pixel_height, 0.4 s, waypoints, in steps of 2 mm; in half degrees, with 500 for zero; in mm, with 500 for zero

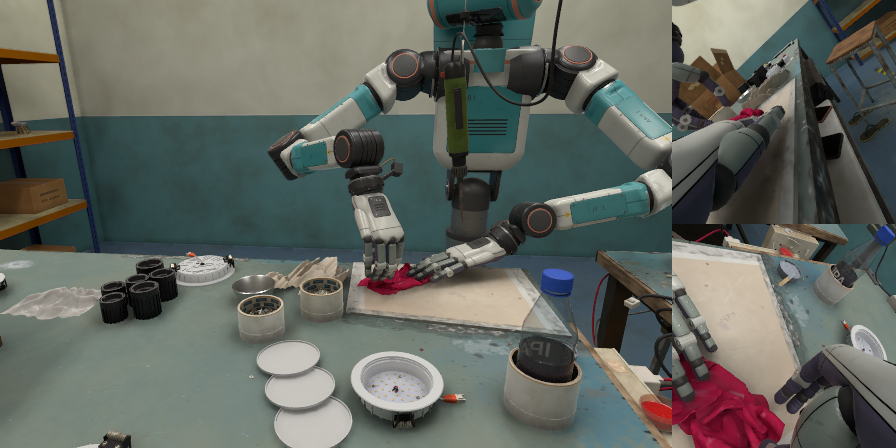R 79 309 733, -10 97 21, 43 23 -88, 35, tips 15 22 122, 21 73 123, 4 72 123, -13 73 120, -28 75 108. L 236 403 812, -28 96 -4, 95 29 12, 26, tips 56 -104 74, 26 -140 92, 4 -150 97, -17 -141 92, -40 -120 81. Camera 1148, 0 30 96, 100 1 0

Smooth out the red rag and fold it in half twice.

R376274407500499500499t500500500i500499500m500500500r500500499l499500500 L449291371500500499498t500500499i501501501m500505505r500500500l500500500
